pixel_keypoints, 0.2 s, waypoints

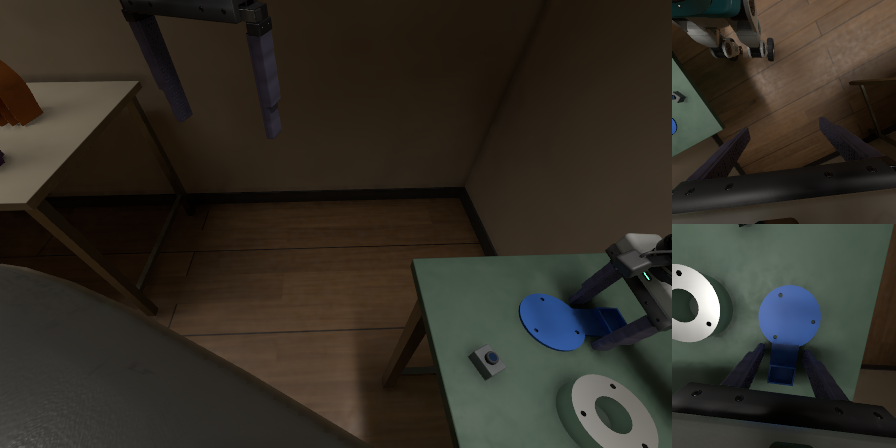R 445 169 513, 0 65 76, 5 -76 65, 70. L -148 -142 393, 0 66 75, -95 -23 20, 128. Base. Camera 511, 0 -66 -76

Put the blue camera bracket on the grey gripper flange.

R806592499760665522744620479 L357180499 B500500500
